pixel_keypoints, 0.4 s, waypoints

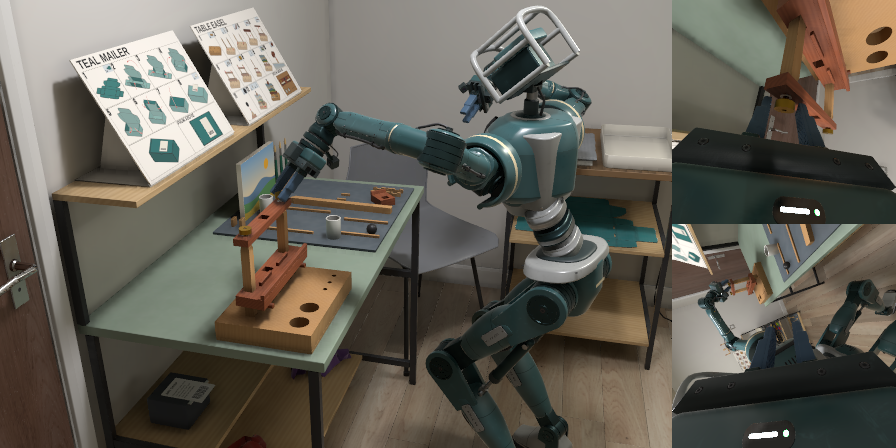R 394 -330 2161, -53 74 -42, 32 63 70, 24. L -129 -72 1650, -58 81 1, 46 34 -82, 35. Base. Camera 835, -3 -92 -39

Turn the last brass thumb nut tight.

R645298500 L454378481448459500439448500
